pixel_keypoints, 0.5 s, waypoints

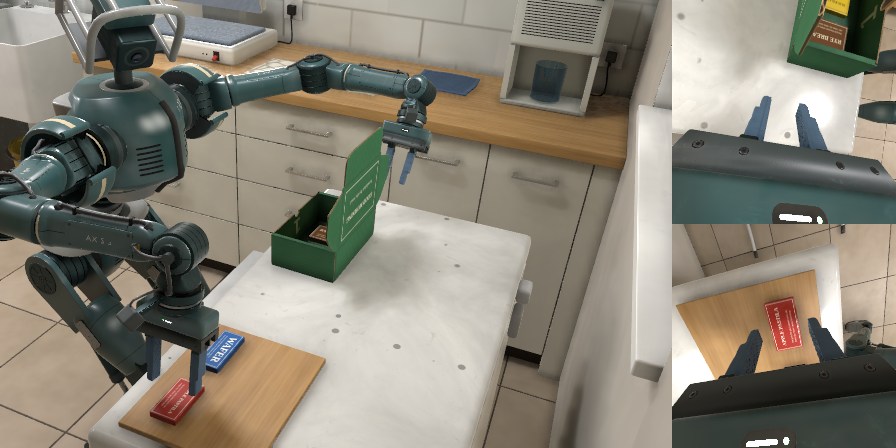R -238 227 955, -13 93 34, -92 -24 31, 61. L 134 -110 1499, -29 96 -1, -91 -28 32, 34. Base. Camera 748, 5 -87 -50

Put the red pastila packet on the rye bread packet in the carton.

R346638518364756518322732516 L571354500 B500500500
